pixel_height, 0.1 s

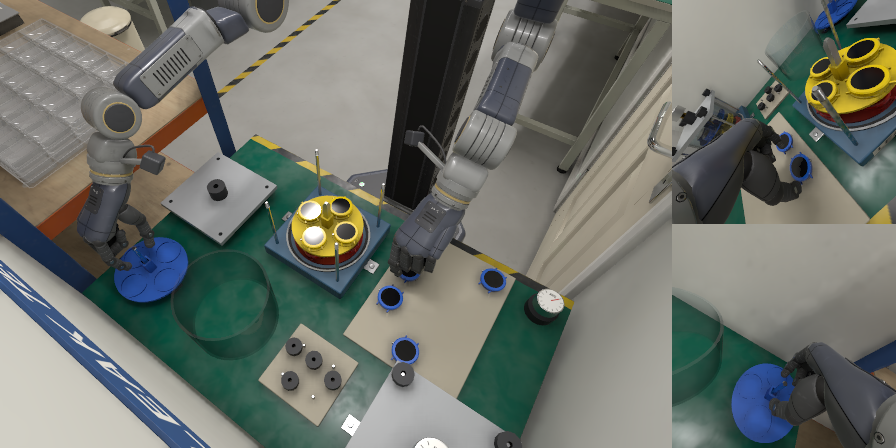R -353 608 338, 16 98 -10, -54 0 -84, 22, tips 15 21 125, 15 72 126, 6 44 74, -10 40 66, -21 40 59. L 122 632 336, 5 100 -6, 73 0 69, 35, tips 15 -12 125, 15 -82 125, 6 -43 74, -10 -41 66, -21 -40 59. Base. Camera 691, -1 84 54, 100 2 0

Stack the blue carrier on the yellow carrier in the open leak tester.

R136252082500500500499t500500500i500501500m500500500r500500500l500500500 L410259052500500501501t500500500i500500500m500500500r500500499l499500500 B500500500
